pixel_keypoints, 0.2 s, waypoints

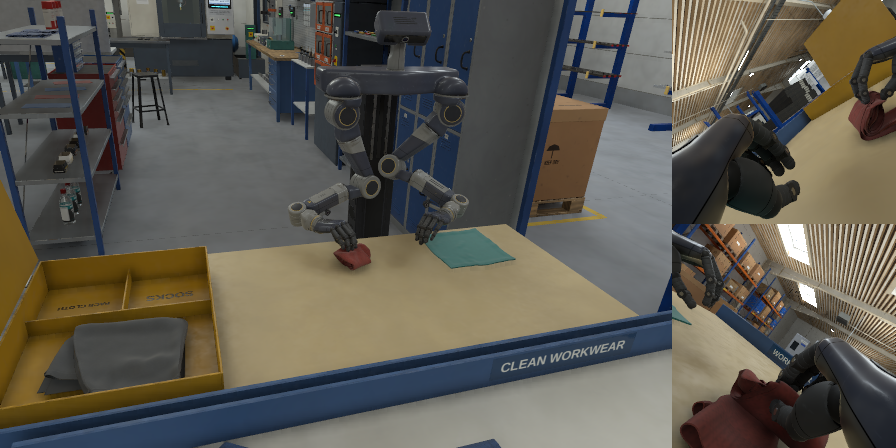R 50 79 1662, 54 83 -13, 56 -47 -68, 7, tips 16 38 122, 21 61 125, 4 60 125, -13 56 122, -28 58 109. L 289 53 1688, -48 84 -23, 41 45 80, 12, tips 15 -33 124, 21 -60 125, 4 -60 125, -13 -61 122, -28 -63 109. Base. Camera 809, 4 -91 -41

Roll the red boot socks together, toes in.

R494490504511535502514532506t501507498i499493498m500497499r500500499l500500500 L598478500584523498582519503t500500500i500500500m500500499r500501500l501500499 B500500500
